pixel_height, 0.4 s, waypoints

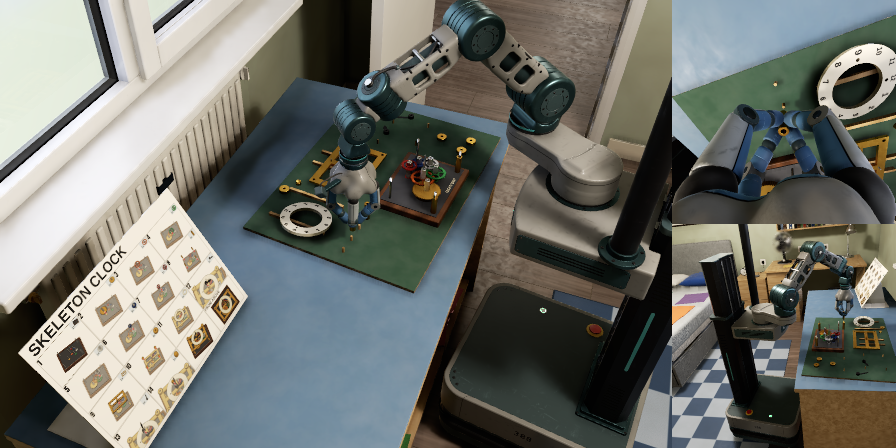R 34 1057 1114, 0 100 0, 1 0 100, 7, tips 0 -13 157, 12 0 157, 0 13 157, -14 0 157. Base. Camera 1139, 0 70 72, 100 0 0

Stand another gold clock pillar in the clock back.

R390157158500500500493t500511494i482500489m500482489r518500490 B500500500
